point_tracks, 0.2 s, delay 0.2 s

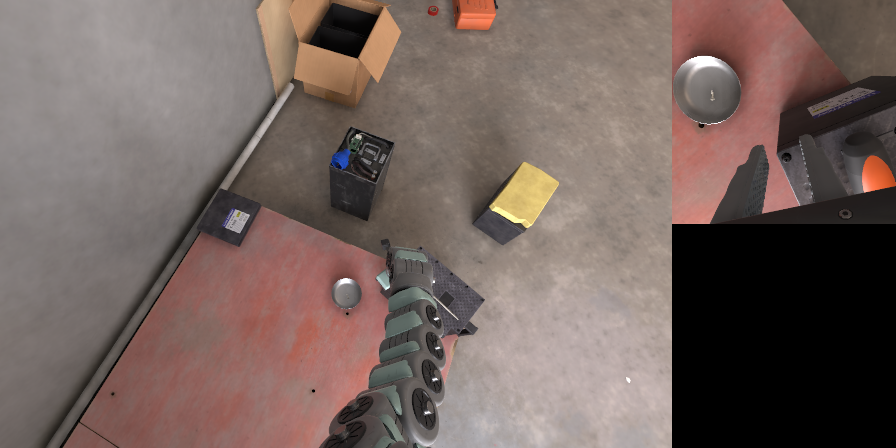R 176 188 1096, 0 36 93, 80 -56 22, 32. Base. Head -26 69. Camera 1288, 0 -36 -93
0: (394.1, 271.5, 0.984)
1: (382.0, 284.5, 1.090)
2: (394.1, 275.1, 1.102)
base: (0.000, 0.000, 0.000)
head: (-0.449, 1.198)

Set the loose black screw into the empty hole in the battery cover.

0: (397.2, 268.0, 0.949)
1: (380.1, 281.6, 1.055)
2: (400.7, 272.2, 1.066)
